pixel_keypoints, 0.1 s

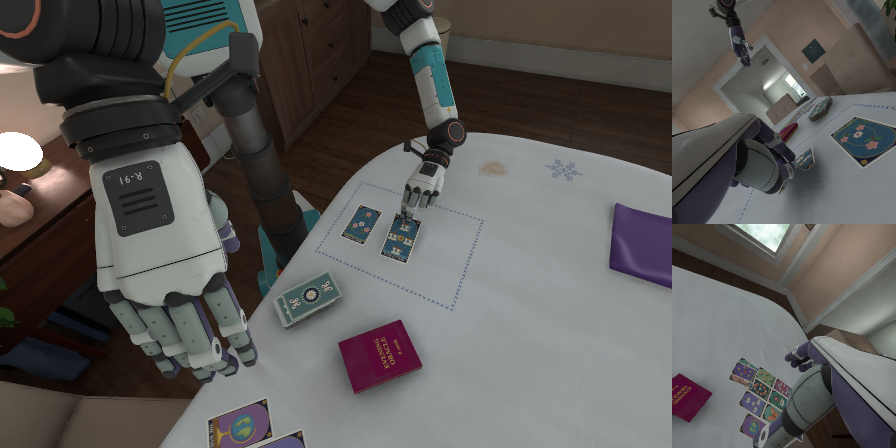R -90 61 273, 10 59 80, 27 76 -59, 93, tips 15 -10 122, 21 103 119, 4 105 123, -13 105 119, -28 101 98. L 174 -20 753, -19 90 38, 46 -26 85, 0, tips 15 -42 121, 24 -54 121, 7 -52 122, -8 -29 64, -17 -31 56. Camera 659, -10 -59 -80

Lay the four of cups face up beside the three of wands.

R322473500 L584415500571485500569488500t500491496i499503499m499504498r500500498l500500501
